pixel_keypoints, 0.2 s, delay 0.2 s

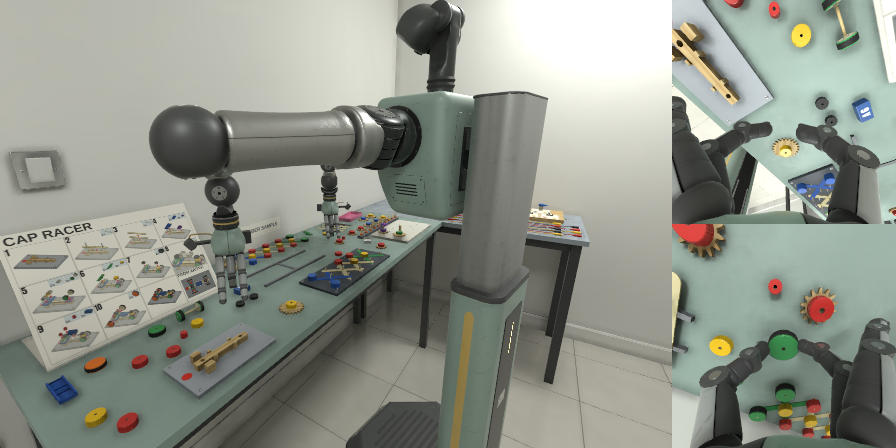R -27 36 1427, 1 97 24, 18 23 -96, 30, tips 0 -25 144, 23 94 137, 0 23 146, -23 96 135. L -258 147 778, 2 96 27, -33 -25 91, 24, tips 0 22 129, 23 -102 129, 0 -20 131, -23 -102 129. Base. Camera 460, -1 -96 -27

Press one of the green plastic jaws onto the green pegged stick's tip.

R504466445502505441506508452t500530487i500496503m500457476r500494504 L392518500397580504397593495i500501501m500500500r500500500 B500500500
